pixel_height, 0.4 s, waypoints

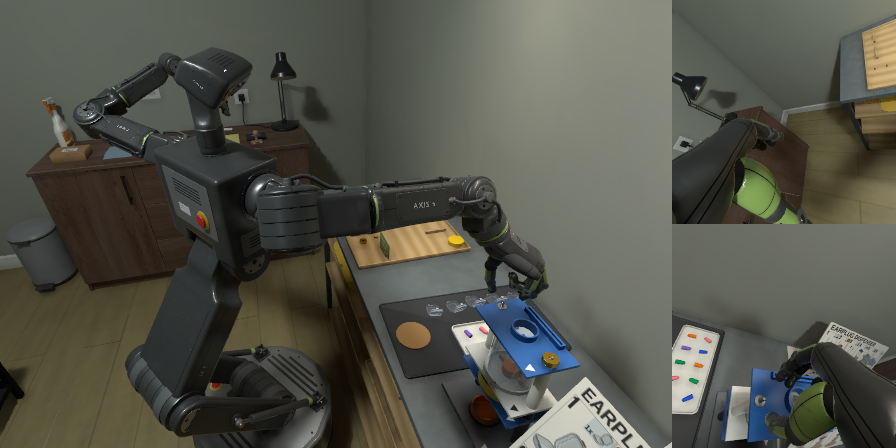R 310 505 537, -1 100 1, 97 2 -23, 38, tips 15 20 124, 24 73 125, 7 73 125, -10 40 66, -21 39 59. L -459 430 1394, 0 100 0, -67 0 -74, 96, tips 15 12 123, 21 -106 124, 4 -106 125, -13 -107 122, -28 -104 102. Base. Camera 815, -1 55 84, 100 3 0

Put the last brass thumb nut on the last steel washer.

R466265256500455499501t500499500i500500500m500500500r500500499l501500499 L213116385500500500500 B500500500
